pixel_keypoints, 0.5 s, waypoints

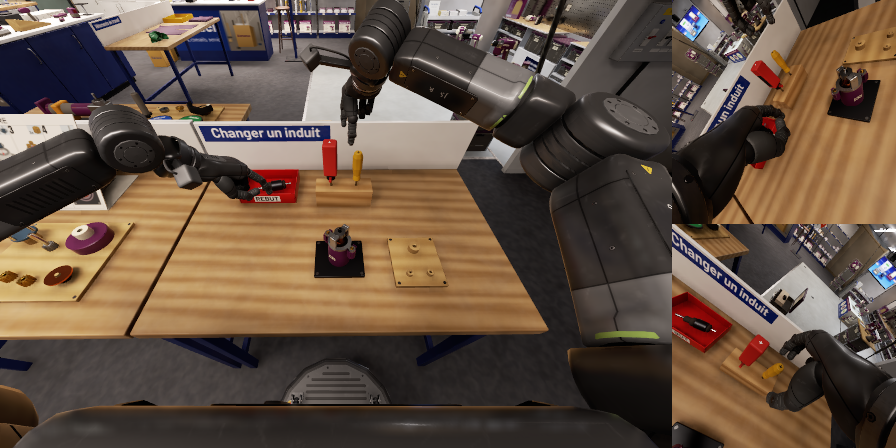R 32 -228 542, -4 61 79, -8 -79 61, 63, tips 15 8 124, 24 86 125, 6 86 125, -10 40 66, -21 39 59. L -209 -47 506, 0 64 77, -64 59 -49, 0, tips 32 -78 94, 29 -110 121, 5 -40 64, -10 -38 59, -22 -38 54. Base. Head 0 50. Camera 573, 0 -64 -77

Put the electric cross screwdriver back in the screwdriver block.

done
